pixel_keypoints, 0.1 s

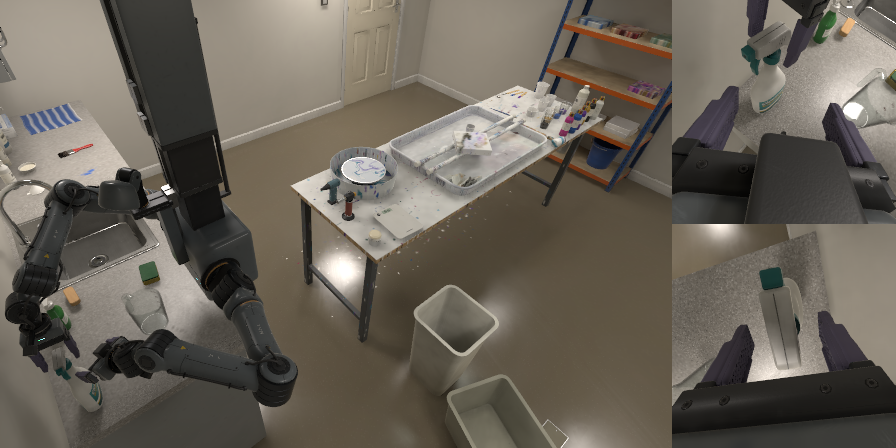R -787 386 1141, 9 83 54, -84 36 -41, 70. L -651 369 1089, -78 21 60, 36 -63 69, 94. Base. Camera 1324, 2 -73 -68

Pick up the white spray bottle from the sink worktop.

R205658501243689501208713501
